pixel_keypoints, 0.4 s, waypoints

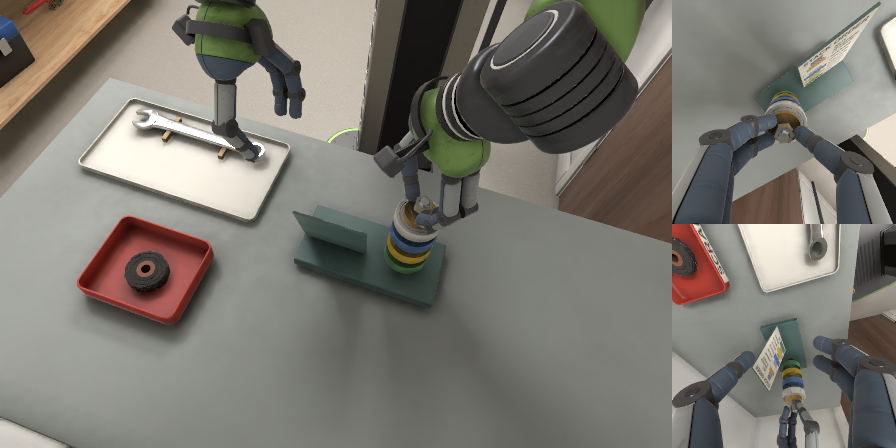R -80 -116 553, 21 63 75, 48 -73 49, 63, tips 0 -41 146, 12 40 146, -12 39 146. L 100 -24 529, -6 55 83, -49 -74 46, 19, tips 0 20 145, 12 -16 146, -12 -17 146. Base. Camera 596, 5 -53 -85

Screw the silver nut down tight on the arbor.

R394212500412389498452320502t500500500i500500500m500499500 L613354494566467478606464520t500503500i500495500m500496500 B500500500
